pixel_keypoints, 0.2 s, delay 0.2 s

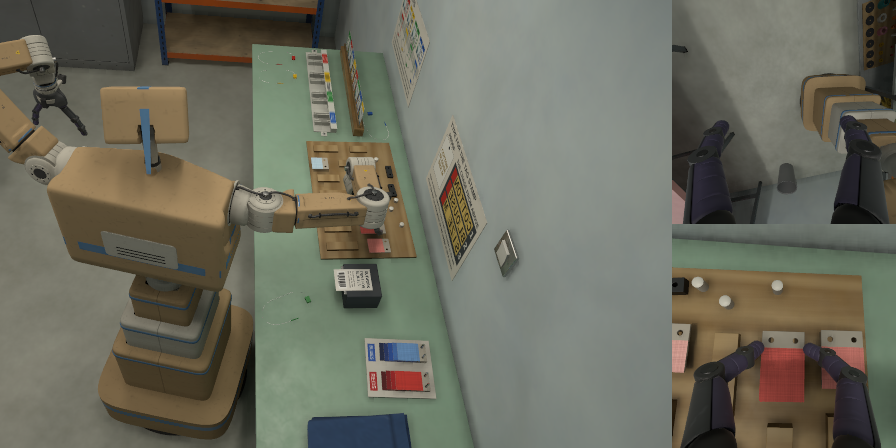R 146 -1 1919, 37 52 77, 11 80 -59, 45, tips 0 -32 146, 0 31 147. L -844 -298 1709, -15 60 79, 98 22 2, 126, tips 0 75 146, 0 -74 147. Base. Camera 1528, 15 -60 -79

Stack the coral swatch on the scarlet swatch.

R529471502539486504543513501t500499500i500501500 L215307500248361500201345500
